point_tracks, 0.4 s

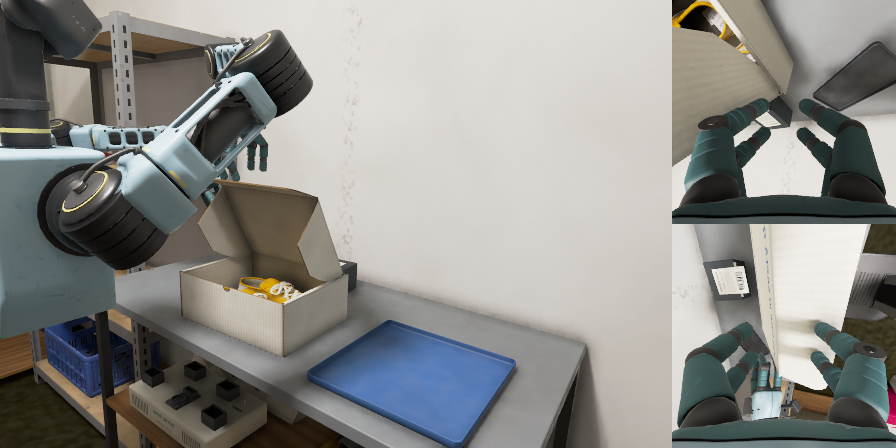R -200 -117 934, 8 92 37, -56 35 -75, 63, tips 19 -40 131, 19 40 131, -19 40 131, -19 -40 131. L -280 -23 1113, 45 86 22, -42 -1 91, 30, tips 19 23 131, 19 -23 131, -19 -23 131, -19 23 131. Base. Camera 426, 3 -98 -21
0: (233.1, 112.0, 0.889)
1: (256.0, 163.9, 0.965)
2: (228.1, 173.8, 0.903)
3: (0.019, -0.040, 0.131)
4: (0.019, 0.040, 0.131)
5: (-0.019, 0.040, 0.131)
6: (-0.019, -0.040, 0.131)
10: (201.9, 172.5, 1.087)
11: (224.4, 214.1, 1.135)
12: (228.1, 213.9, 1.090)
13: (0.019, 0.023, 0.131)
14: (0.019, -0.023, 0.131)
15: (-0.019, -0.023, 0.131)
16: (-0.019, 0.023, 0.131)
base: (0.000, 0.000, 0.000)

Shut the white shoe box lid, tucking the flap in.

0: (229.2, 117.8, 0.883)
1: (252.4, 169.9, 0.958)
2: (223.5, 180.2, 0.894)
4: (0.019, 0.042, 0.131)
10: (245.4, 187.9, 1.127)
11: (267.8, 228.2, 1.160)
12: (267.6, 228.5, 1.110)
13: (0.019, 0.024, 0.131)
14: (0.019, -0.023, 0.132)
15: (-0.019, -0.023, 0.132)
